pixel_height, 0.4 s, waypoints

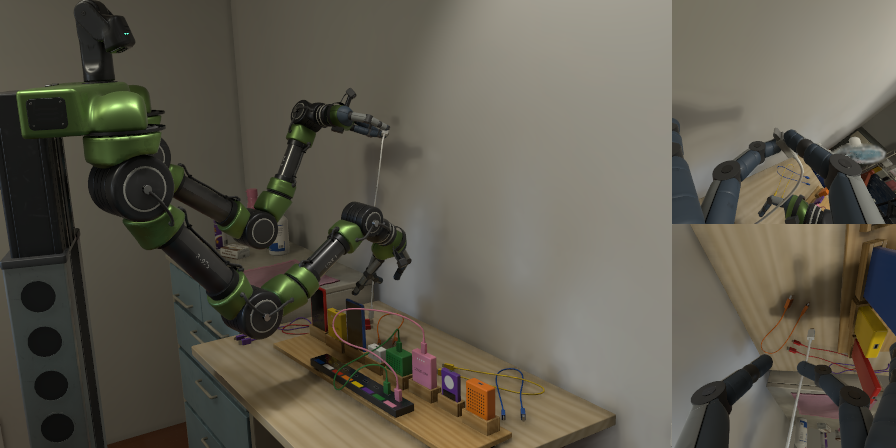R 108 554 1755, 1 89 45, -90 21 -38, 67, tips 0 -21 146, 12 104 128, -12 21 147. L 115 189 1894, 93 27 -25, -12 -42 -90, 47, tips 0 8 145, 12 -103 128, -12 -8 145. Base. Camera 748, -1 23 97, 100 5 0

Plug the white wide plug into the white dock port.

R389277195500500500499t500500499i500500500m500500500 L383127559500500500486t500483491i500499500m500522488 B500500500
